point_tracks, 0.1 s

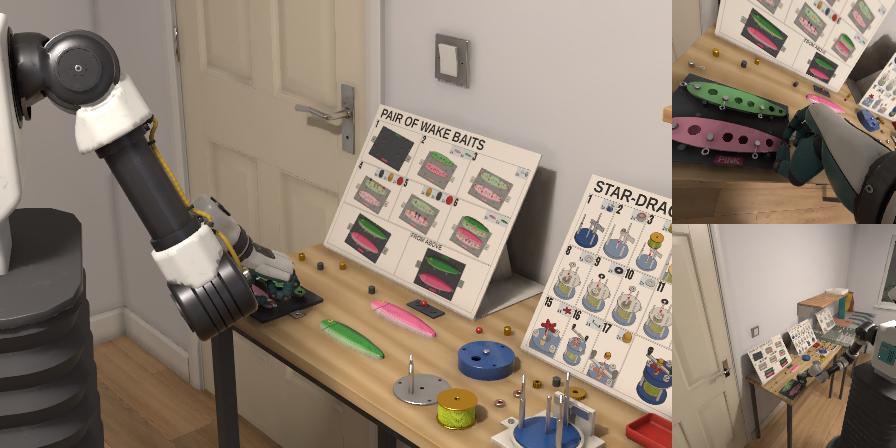R -111 140 1836, 2 87 49, 94 -18 28, 4, tips 18 32 106, 19 59 107, 7 43 69, -10 41 61, -21 40 55. Base. Camera 837, -2 -93 -38
0: (267.2, 244.3, 1.777)
1: (264.2, 305.5, 1.833)
2: (277.6, 302.6, 1.840)
3: (0.018, 0.032, 0.106)
4: (0.019, 0.059, 0.107)
5: (0.007, 0.043, 0.069)
6: (-0.010, 0.041, 0.061)
7: (-0.021, 0.040, 0.055)
base: (0.000, 0.000, 0.000)

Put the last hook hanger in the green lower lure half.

0: (267.2, 244.3, 1.777)
1: (264.2, 305.5, 1.833)
2: (277.5, 302.6, 1.840)
4: (0.018, 0.061, 0.108)
5: (0.007, 0.043, 0.073)
6: (-0.010, 0.040, 0.065)
7: (-0.021, 0.040, 0.057)
